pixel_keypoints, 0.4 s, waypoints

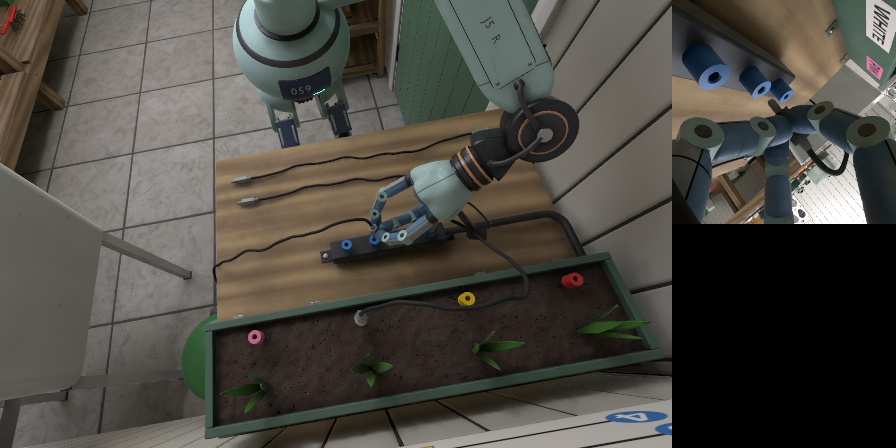R 76 7 522, -68 51 53, -62 0 -79, 0, tips 0 -2 140, 9 5 144, -11 0 145. Base. Camera 1353, -8 -39 -92

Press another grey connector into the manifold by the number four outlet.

R610455531547509509543509515t500504498i481490487m520495487
